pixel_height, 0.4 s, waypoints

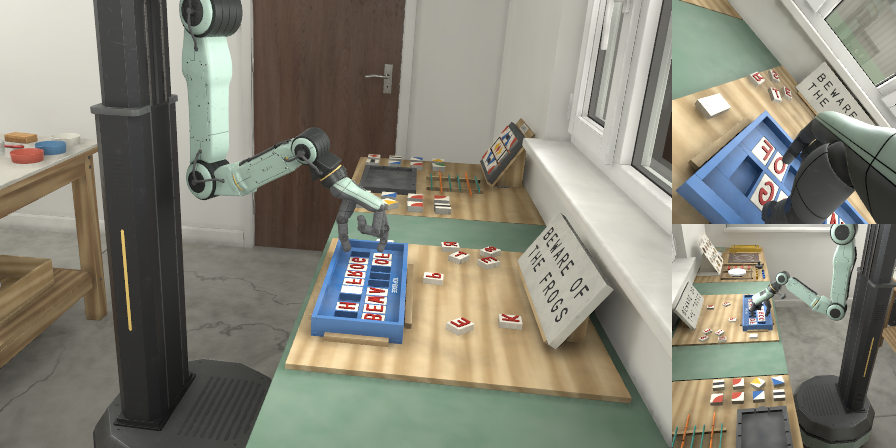R 84 541 1392, 3 99 -17, 100 -3 -3, 38, tips 19 17 148, 19 95 150, 8 52 83, -13 49 74. Base. Camera 614, 1 33 94, 100 -3 0

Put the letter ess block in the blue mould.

R401237080499434501502t500499500i500501500m500500506r500500505 B500500500
